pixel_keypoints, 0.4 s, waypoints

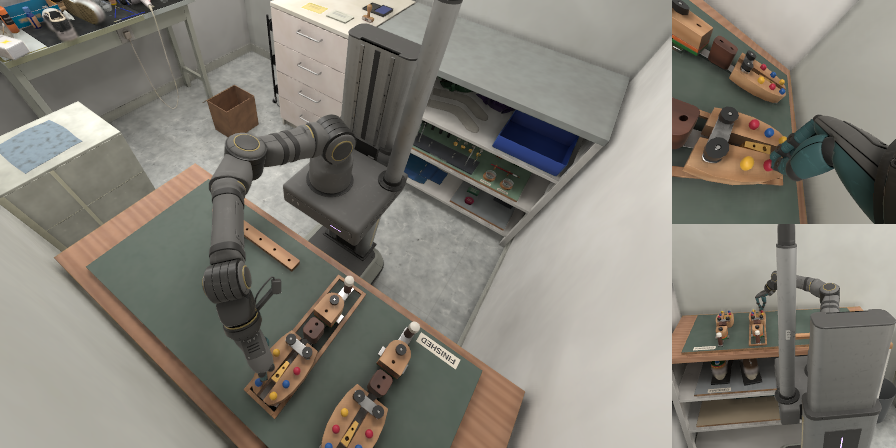R -140 280 632, -7 57 82, 40 77 -50, 0, tips 12 35 104, 19 42 105, 3 41 105. Base. Camera 773, 7 -57 -82

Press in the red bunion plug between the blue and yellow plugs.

R423687515429699515432718511t501503499i499498499m500499499 B500500500
